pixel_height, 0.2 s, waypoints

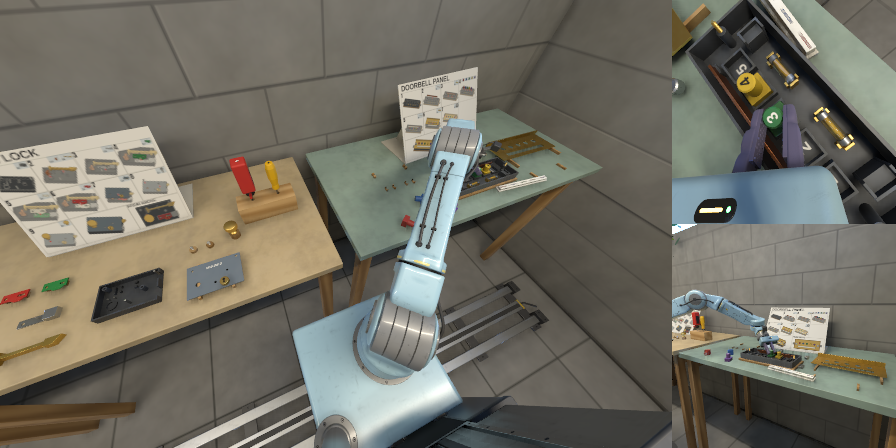R 554 565 696, 75 66 -10, -14 0 -99, 19. Base. Camera 614, 0 79 61, 100 0 0

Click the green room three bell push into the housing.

R477170049500500500510 B500500500
